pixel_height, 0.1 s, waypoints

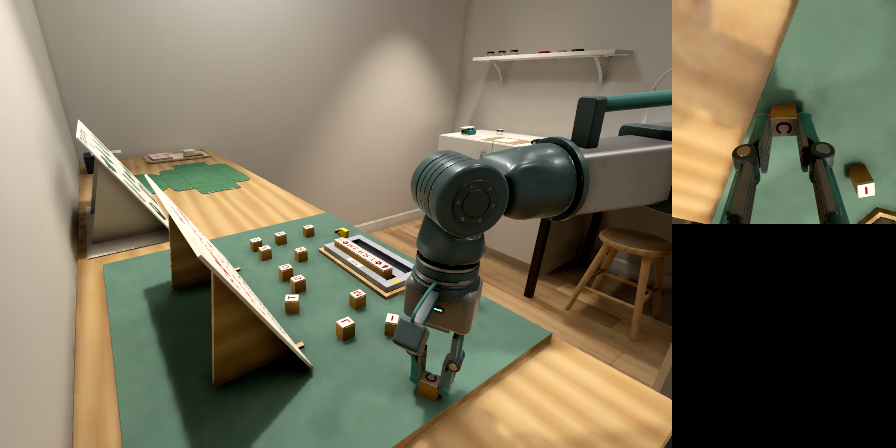R 114 328 327, 0 100 0, -86 0 51, 22. Base. Camera 370, 0 38 93, 100 1 0

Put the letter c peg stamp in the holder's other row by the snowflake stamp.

R431372041500500500491 B500500500
